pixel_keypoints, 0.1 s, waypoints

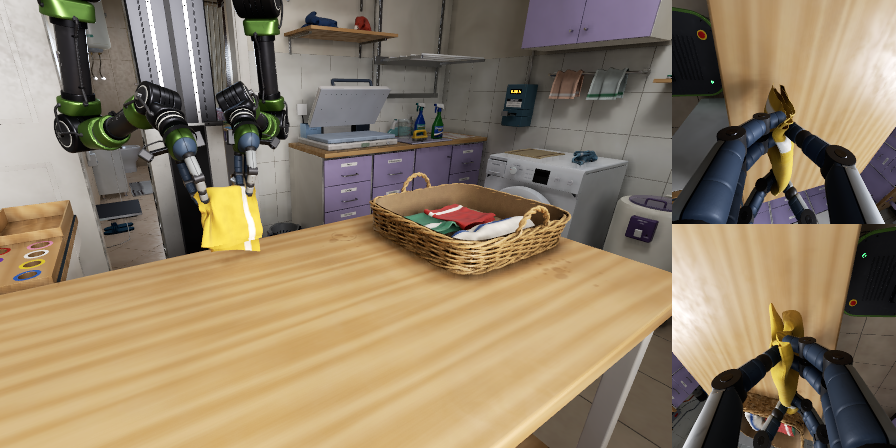R -292 -61 759, 31 93 21, -50 -3 86, 0, tips 0 -8 146, 12 7 147, -12 7 148. L -205 -81 809, 3 100 4, 51 2 -86, 0, tips 0 8 146, 12 -6 148, -12 -7 148. Base. Camera 1263, 0 -93 -36

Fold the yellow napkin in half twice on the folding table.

R344361471367444477366444477t500518491i500486494m500483492 L411355470414434477412435478t500482491i500516493m500515493 B501500500
